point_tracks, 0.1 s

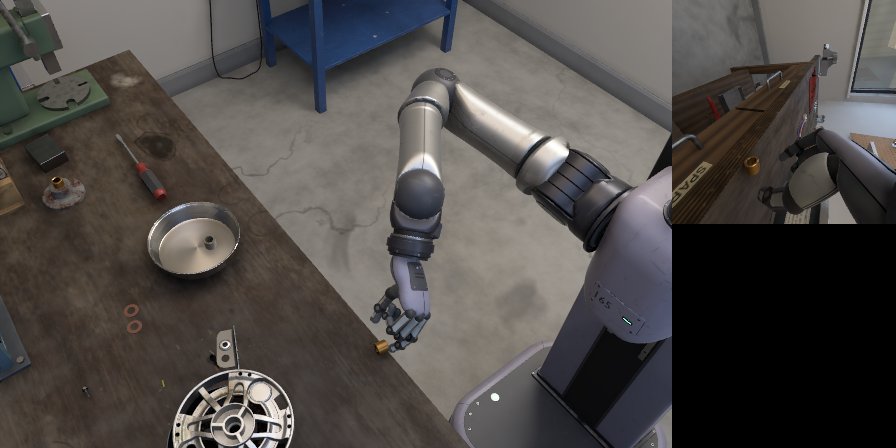R 72 153 897, -53 71 45, 44 69 -58, 25, tips 12 14 104, 13 65 106, 5 37 62, -8 34 56. Camera 1723, -2 -63 -77
0: (436.2, 273.3, 0.842)
1: (377.7, 318.0, 0.909)
2: (392.8, 342.6, 0.884)
3: (0.012, 0.014, 0.104)
4: (0.013, 0.065, 0.106)
5: (0.005, 0.037, 0.062)
6: (-0.008, 0.034, 0.056)

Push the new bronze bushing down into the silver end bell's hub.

0: (434.7, 283.7, 0.861)
1: (378.3, 328.3, 0.926)
2: (391.4, 349.8, 0.904)
3: (0.012, 0.018, 0.104)
4: (0.013, 0.061, 0.105)
5: (0.005, 0.036, 0.062)
